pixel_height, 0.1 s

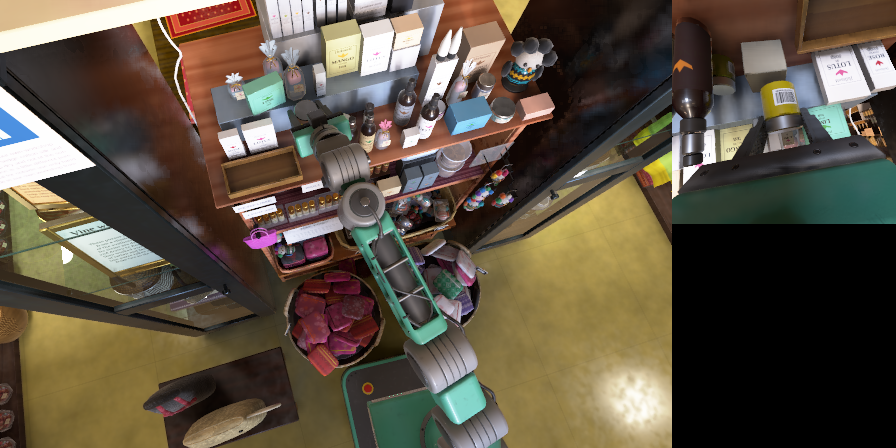R -60 826 527, -31 54 78, -93 1 -38, 54. Camera 950, 1 95 30, 100 -1 0

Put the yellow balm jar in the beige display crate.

R302112125500499500490
